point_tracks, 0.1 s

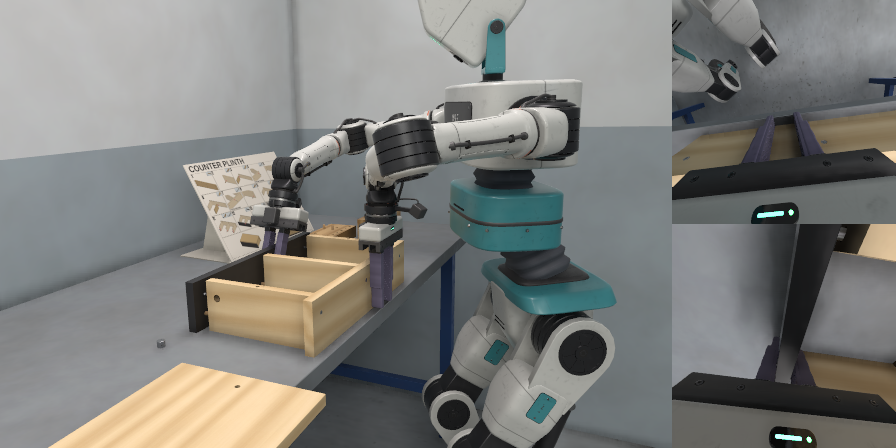R -154 125 1273, -15 98 -12, 89 8 -45, 18. L 97 155 1159, 3 98 22, -45 21 -87, 36. Base. Camera 420, -3 -98 -21
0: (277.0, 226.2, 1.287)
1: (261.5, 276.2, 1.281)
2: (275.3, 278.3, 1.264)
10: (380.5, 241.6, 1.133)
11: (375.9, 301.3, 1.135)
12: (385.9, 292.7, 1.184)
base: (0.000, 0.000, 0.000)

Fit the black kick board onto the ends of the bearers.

0: (283.3, 226.3, 1.278)
1: (271.0, 277.2, 1.268)
2: (278.5, 278.3, 1.259)
10: (373.0, 240.9, 1.141)
11: (368.5, 300.3, 1.142)
12: (378.3, 291.7, 1.192)
